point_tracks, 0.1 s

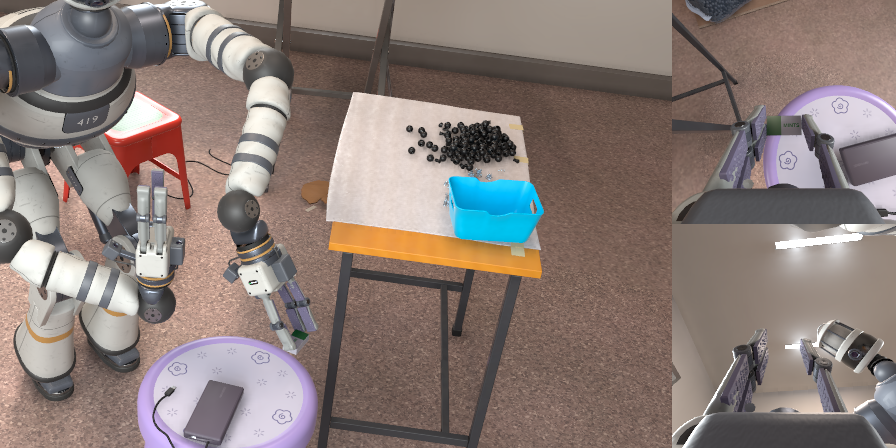R -284 -56 1483, 10 -83 -55, 0 -55 84, 42. L -69 181 1594, 39 88 29, -44 45 -77, 45. Camera 1552, 10 -83 -55
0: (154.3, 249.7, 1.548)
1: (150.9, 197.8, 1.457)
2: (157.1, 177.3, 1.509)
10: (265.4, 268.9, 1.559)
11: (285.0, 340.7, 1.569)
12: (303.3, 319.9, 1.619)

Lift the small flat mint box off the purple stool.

0: (154.4, 249.5, 1.548)
1: (151.0, 197.7, 1.456)
2: (157.3, 177.0, 1.509)
10: (265.5, 240.5, 1.535)
11: (282.0, 313.9, 1.545)
12: (302.1, 297.3, 1.586)
